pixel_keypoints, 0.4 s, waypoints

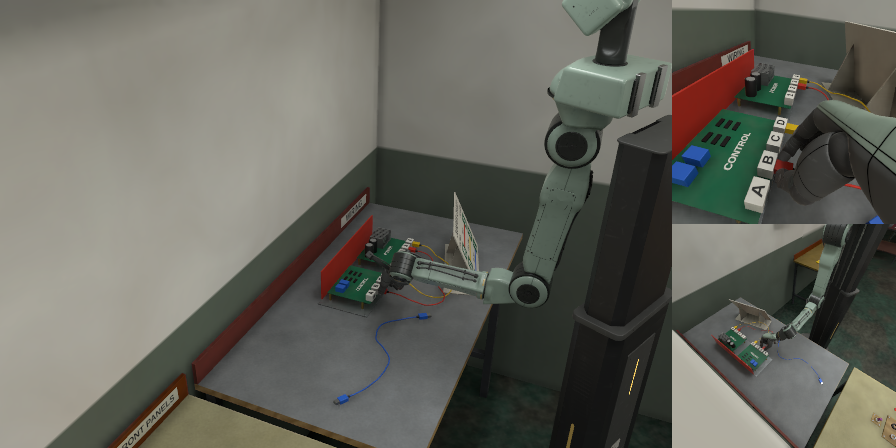R 145 204 2062, -39 66 64, 51 -43 75, 0, tips 16 49 145, 21 78 151, 8 54 76, -13 51 67. Base. Camera 1221, -1 -88 -48

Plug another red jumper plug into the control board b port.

R560561501541598500543594501t508524489i506461484m500500500r500499501 B500500501
